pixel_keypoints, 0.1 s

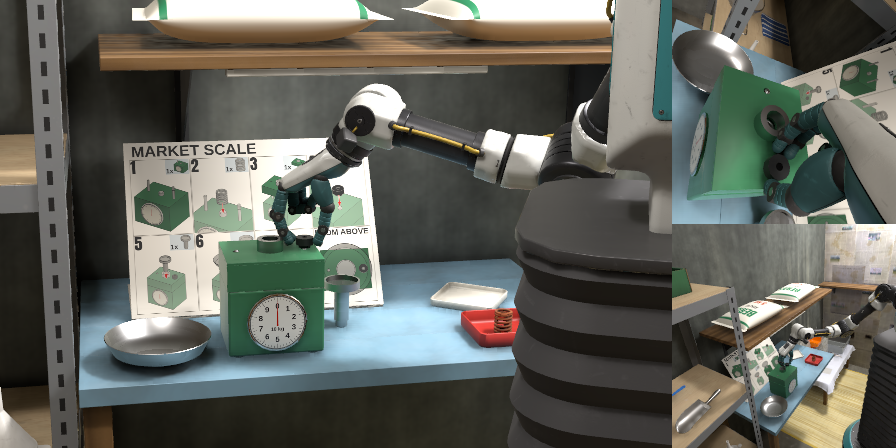R -49 18 1699, -1 97 26, -97 -8 24, 28, tips 15 25 125, 24 68 126, 7 69 126, -10 40 66, -22 39 60. Base. Camera 620, 1 -97 -26

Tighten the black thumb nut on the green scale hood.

R467402500476518501459516499t501516496i499494498m499492497r500500498l501500497 B500500500
